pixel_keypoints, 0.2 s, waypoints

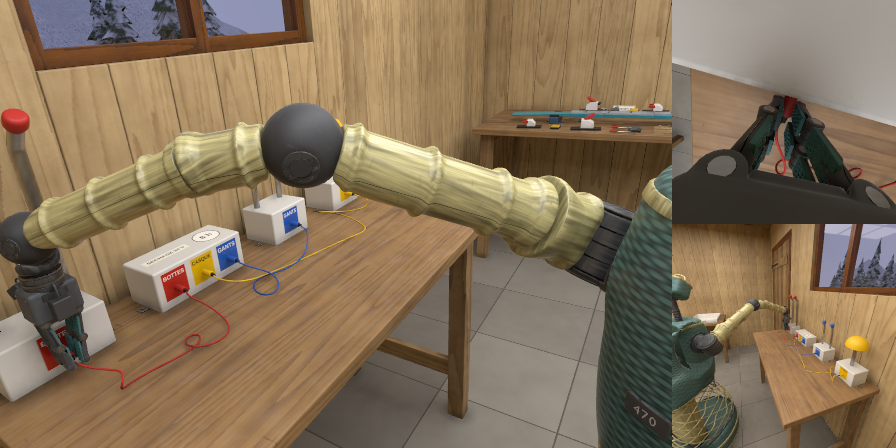R -480 235 830, 7 92 39, 57 -36 74, 13. Base. Camera 548, -8 -92 -38

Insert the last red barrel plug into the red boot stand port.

R212604508228693514238684502 B500500500
